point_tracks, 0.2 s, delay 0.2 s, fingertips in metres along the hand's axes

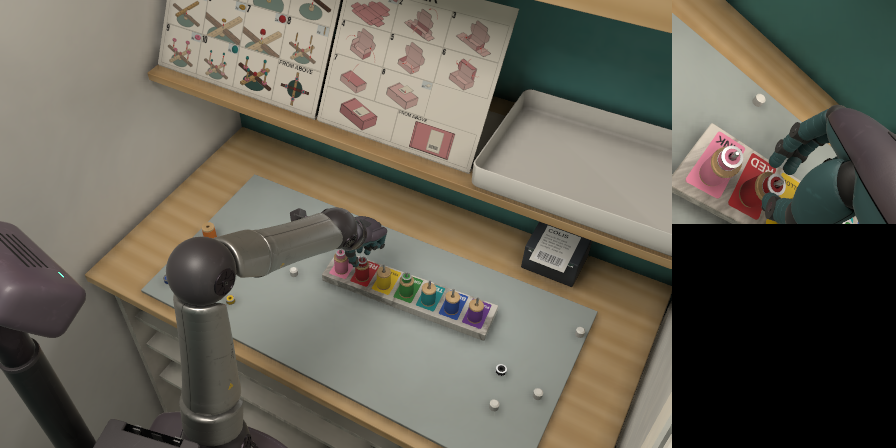R 51 66 1558, 6 67 74, 45 -68 58, 24, tips 15 26 124, 24 64 125, 6 66 125, -10 42 56, -22 42 51. Base. Camera 1277, -4 -69 -72
0: (356.8, 215.6, 1.470)
1: (354.4, 261.0, 1.545)
2: (363.2, 246.8, 1.571)
3 thumb: (0.015, 0.026, 0.124)
4 index: (0.024, 0.064, 0.125)
5 middle: (0.006, 0.066, 0.125)
6 ring: (-0.010, 0.042, 0.056)
7 little: (-0.022, 0.042, 0.051)
base: (0.000, 0.000, 0.000)

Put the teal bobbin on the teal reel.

0: (318.7, 200.3, 1.498)
1: (316.3, 248.8, 1.568)
2: (329.0, 228.9, 1.605)
3 thumb: (0.015, 0.018, 0.124)
4 index: (0.024, 0.075, 0.126)
5 middle: (0.006, 0.076, 0.125)
6 ring: (-0.010, 0.040, 0.065)
7 little: (-0.022, 0.040, 0.057)
